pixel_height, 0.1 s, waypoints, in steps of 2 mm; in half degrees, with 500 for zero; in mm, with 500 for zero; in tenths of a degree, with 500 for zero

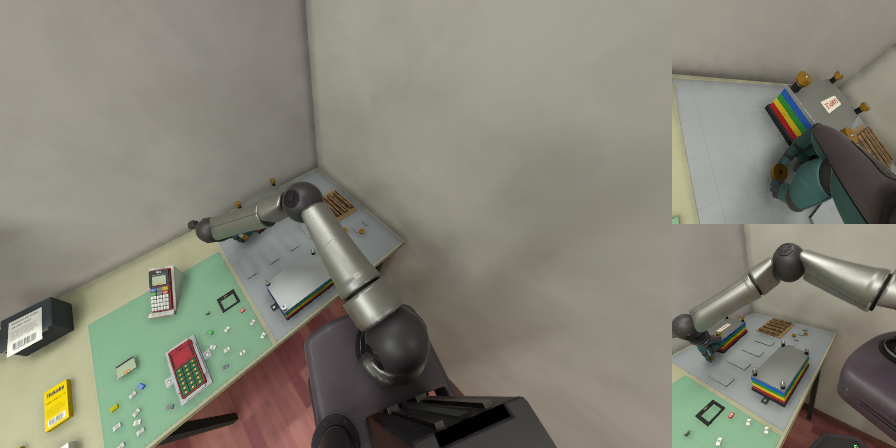R -375 769 516, 0 100 0, 23 0 97, 9, tips 15 30 124, 15 64 125, 6 43 74, -10 40 66, -22 39 59. Base. Camera 1638, 0 80 61, 100 0 0

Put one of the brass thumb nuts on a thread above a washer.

R244236436500500500491t502517495i502486496m500500495r500500496l501501496 B500500500
